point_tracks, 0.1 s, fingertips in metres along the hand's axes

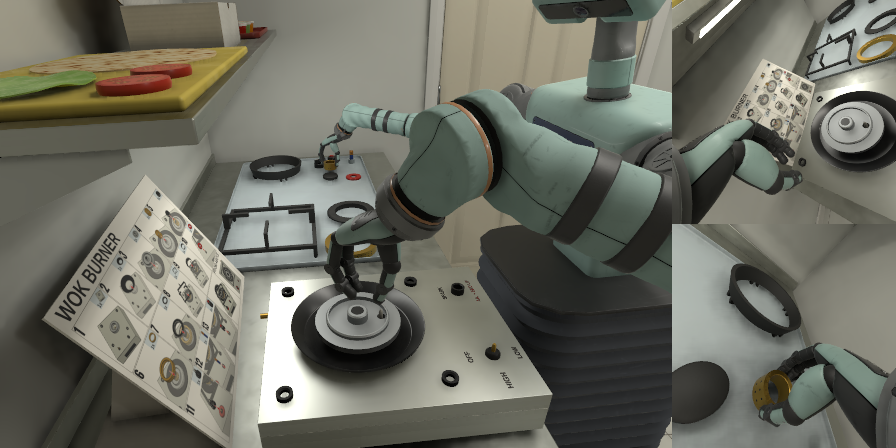R -22 -222 1494, 4 88 46, -82 -24 52, 40, tips 13 11 105, 20 64 106, 5 64 105. L 33 73 459, 6 89 46, 86 19 -47, 17, tips 12 -24 104, 19 -54 106, 6 -54 105. Base. Camera 537, -4 -88 -47
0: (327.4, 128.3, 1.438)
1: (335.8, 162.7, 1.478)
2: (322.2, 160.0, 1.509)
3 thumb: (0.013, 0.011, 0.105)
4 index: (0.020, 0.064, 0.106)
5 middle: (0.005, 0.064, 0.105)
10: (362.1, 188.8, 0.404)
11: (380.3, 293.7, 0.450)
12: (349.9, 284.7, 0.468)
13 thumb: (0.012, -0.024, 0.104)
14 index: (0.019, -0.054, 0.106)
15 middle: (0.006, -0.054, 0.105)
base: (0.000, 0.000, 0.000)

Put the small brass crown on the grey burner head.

0: (327.2, 121.4, 1.418)
1: (334.1, 156.1, 1.462)
2: (323.7, 154.3, 1.485)
3 thumb: (0.014, 0.022, 0.104)
4 index: (0.019, 0.058, 0.105)
5 middle: (0.005, 0.058, 0.104)
10: (362.3, 189.0, 0.403)
11: (380.4, 293.9, 0.450)
12: (350.2, 284.9, 0.467)
13 thumb: (0.012, -0.025, 0.104)
